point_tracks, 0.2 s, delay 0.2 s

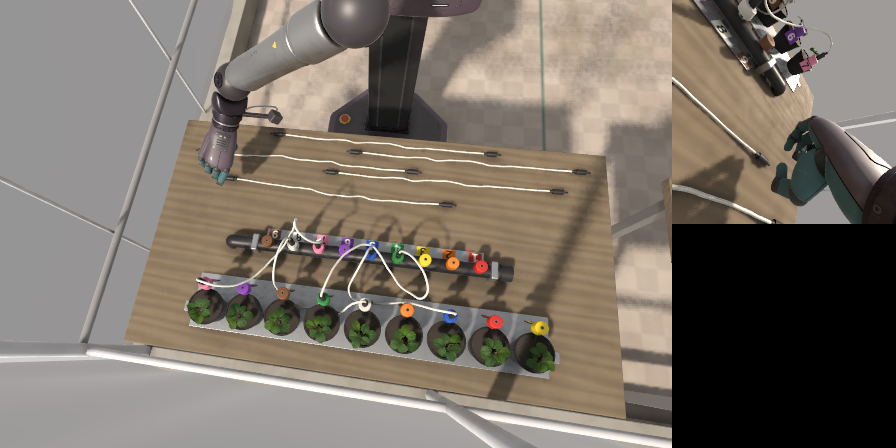R -280 -135 970, -30 26 92, -17 93 -32, 10, tips 17 29 106, 17 65 108, 6 43 74, -10 41 66, -22 39 60. Base. Camera 909, -7 -31 -95
0: (224.7, 148.0, 0.860)
1: (224.5, 163.7, 0.975)
2: (221.4, 174.2, 0.965)
3: (0.017, 0.029, 0.106)
4: (0.017, 0.065, 0.108)
5: (0.006, 0.043, 0.074)
6: (-0.010, 0.041, 0.066)
7: (-0.022, 0.039, 0.060)
base: (0.000, 0.000, 0.000)

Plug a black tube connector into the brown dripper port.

0: (223.7, 149.9, 0.869)
1: (222.9, 164.5, 0.983)
2: (220.0, 175.2, 0.974)
3: (0.017, 0.029, 0.107)
4: (0.018, 0.065, 0.108)
5: (0.006, 0.043, 0.073)
7: (-0.021, 0.039, 0.059)
